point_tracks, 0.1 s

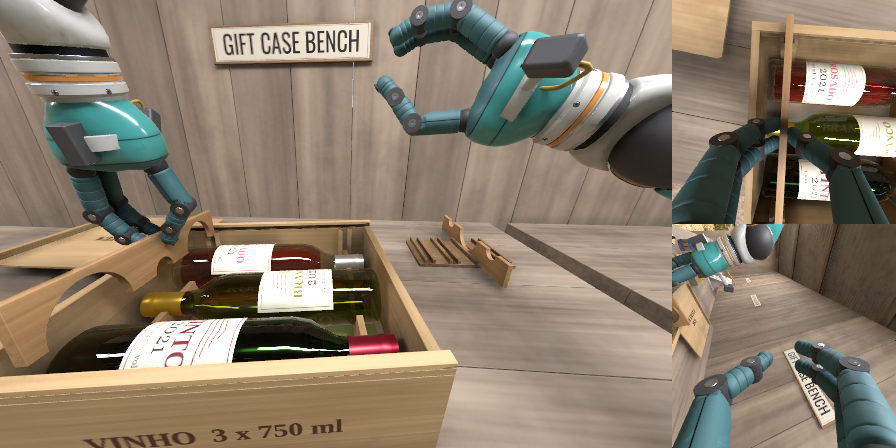R 66 -168 238, -85 -45 28, 34 -87 -36, 23, tips 0 -21 145, 12 20 147, -12 19 147. L -218 12 276, -3 82 57, 100 -2 8, 2, tips 0 10 145, 12 -10 146, -12 -10 146. Base. Head 5 21. Camera 255, 0 -94 -35
0: (519.0, 97.2, 0.205)
1: (388.4, 86.6, 0.246)
2: (406.3, 40.7, 0.230)
3: (0.000, -0.021, 0.145)
4: (0.012, 0.020, 0.147)
5: (-0.012, 0.019, 0.147)
10: (104.4, 129.9, 0.208)
11: (168.1, 232.8, 0.277)
12: (148.9, 233.3, 0.275)
13: (0.000, 0.010, 0.145)
14: (0.012, -0.010, 0.146)
15: (-0.012, -0.010, 0.146)
base: (0.000, 0.000, 0.000)
head: (0.079, 0.358)

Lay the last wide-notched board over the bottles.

0: (518.2, 98.0, 0.205)
1: (388.2, 87.2, 0.246)
2: (405.9, 41.8, 0.231)
3: (0.000, -0.020, 0.145)
10: (105.2, 134.3, 0.209)
11: (168.5, 235.1, 0.279)
12: (151.4, 235.5, 0.277)
13: (0.000, -0.006, 0.137)
14: (0.012, 0.004, 0.141)
15: (-0.012, 0.004, 0.141)
head: (0.081, 0.358)
